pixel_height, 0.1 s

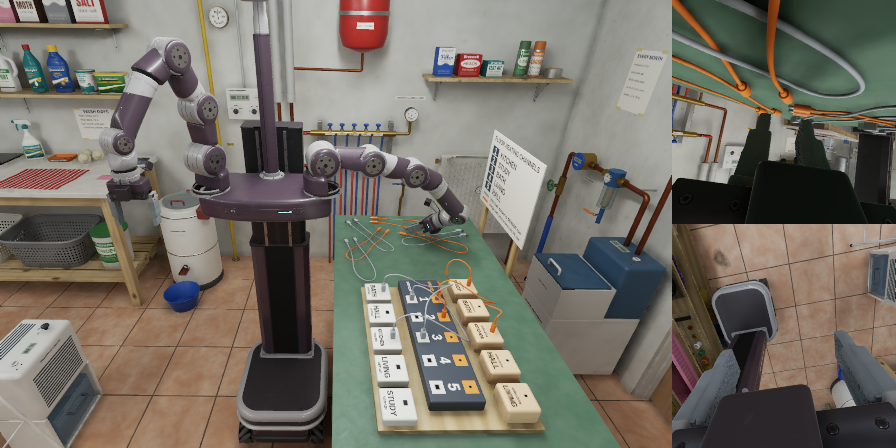R -552 504 929, 0 100 0, -100 0 0, 94. L 333 771 1372, -62 57 54, -65 0 -76, 26. Base. Camera 823, 1 48 88, 100 -1 0

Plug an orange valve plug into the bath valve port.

R138219319 L407227041500500500501 B500500500
